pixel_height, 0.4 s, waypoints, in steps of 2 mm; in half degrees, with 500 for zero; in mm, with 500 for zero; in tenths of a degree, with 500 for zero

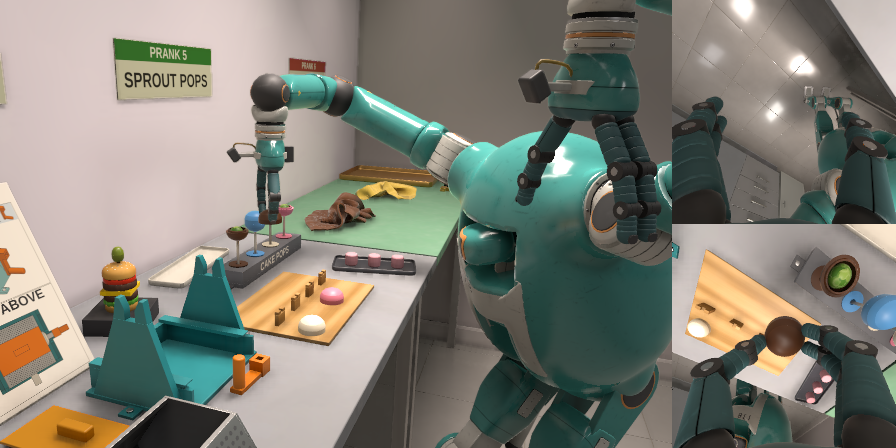R -125 262 1073, 0 100 0, -27 0 96, 37, tips 0 -28 145, 12 27 146, -12 27 146. L 242 117 533, 0 100 0, -35 0 94, 126, tips 0 75 145, 12 -74 147, -12 -74 147. Base. Camera 1283, 1 26 97, 100 -3 0

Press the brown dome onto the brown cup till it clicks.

R251202513501500500485t500510497i500492498m500491498 L574206583 B500500500
